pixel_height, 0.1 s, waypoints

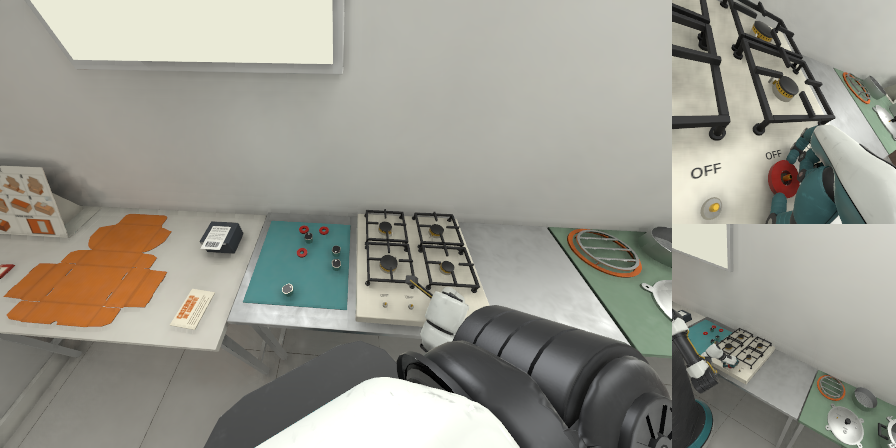R 313 701 260, -1 100 -2, 76 2 66, 23, tips 16 20 107, 17 73 108, 6 45 65, -10 43 57, -22 41 52. Base. Head -26 49. Camera 760, 0 75 66, 100 0 0

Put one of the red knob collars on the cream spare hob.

R437308062500500500509t498492504i498509504m500499502r500500502l500499502 B500501500 E502500
